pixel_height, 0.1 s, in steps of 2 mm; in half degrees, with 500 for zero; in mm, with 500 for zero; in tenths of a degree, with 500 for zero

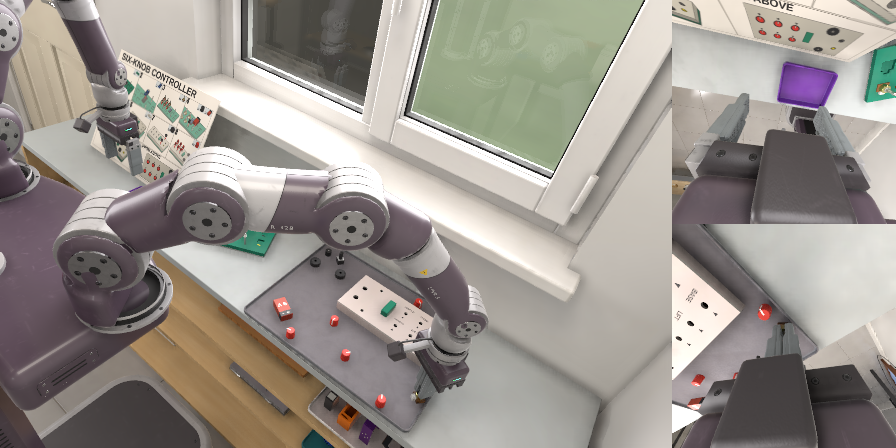R 263 730 444, 0 100 0, 37 0 -93, 5. L -448 646 957, -1 100 0, 80 0 -60, 94. Base. Camera 1507, 8 63 77, 99 -13 0

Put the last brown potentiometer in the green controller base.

R425384393500500500495 L123160430500500500500 B500500500
